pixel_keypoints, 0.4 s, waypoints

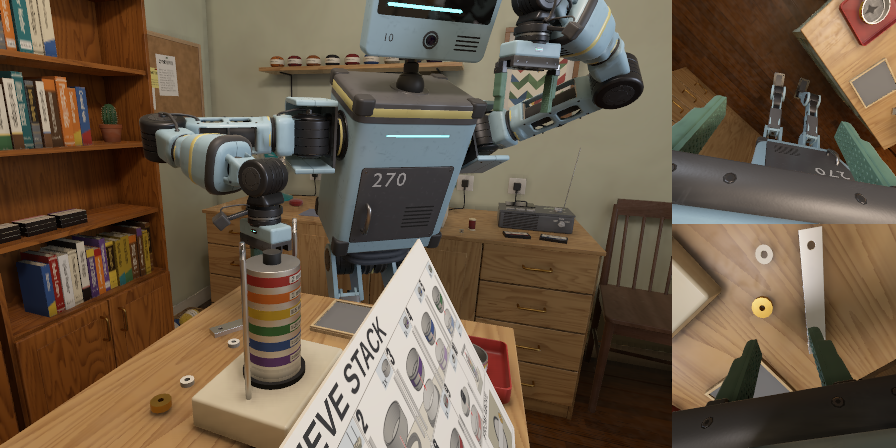R -139 113 810, -2 97 25, -68 -19 70, 48. L 389 -245 846, -2 97 25, -95 6 -29, 110. Base. Camera 421, 2 -97 -25

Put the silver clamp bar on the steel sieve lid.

R422538570432627568416610568
